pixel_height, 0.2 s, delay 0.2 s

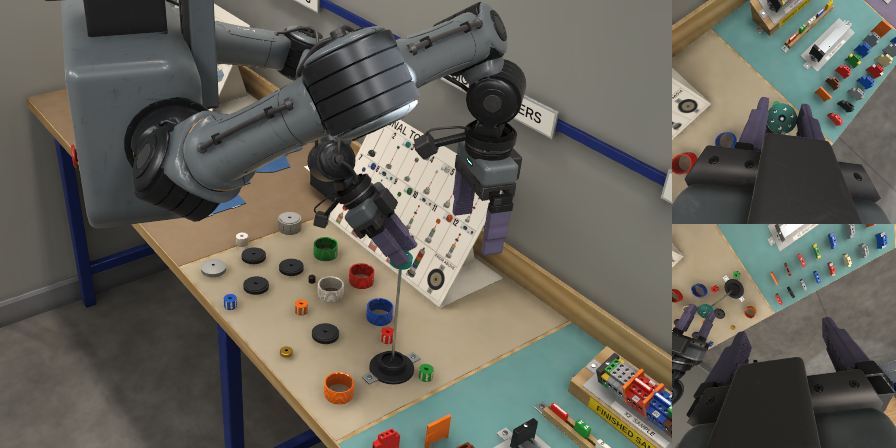R 221 672 1018, 0 100 0, 27 0 -96, 94. L 145 876 1238, 64 73 -24, -35 0 -94, 39. Base. Camera 1160, 2 55 83, 100 -3 0

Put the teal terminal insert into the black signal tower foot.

R476224488 L399289197500500500495 B500500500
